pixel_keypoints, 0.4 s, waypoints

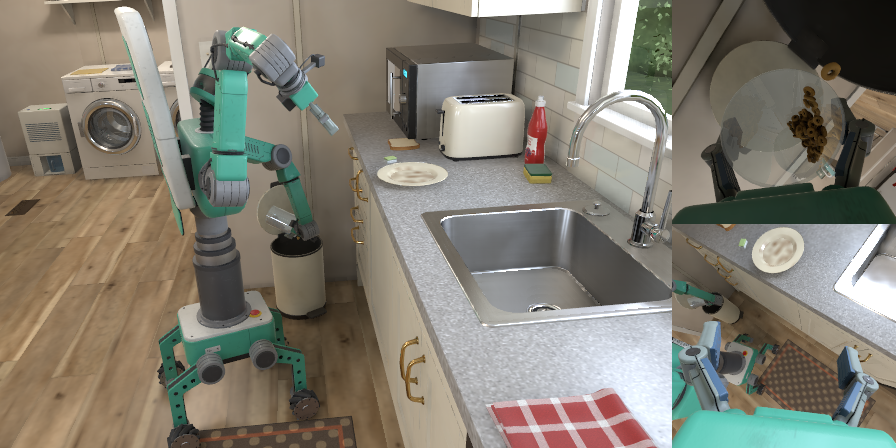R -38 -254 1343, 44 42 79, 51 61 -61, 116. L -202 5 2592, -40 -10 91, -44 89 -9, 97. Base. Camera 1525, -4 -91 -42

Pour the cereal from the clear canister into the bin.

R459294500 L466506499450513497465488500 B500500500
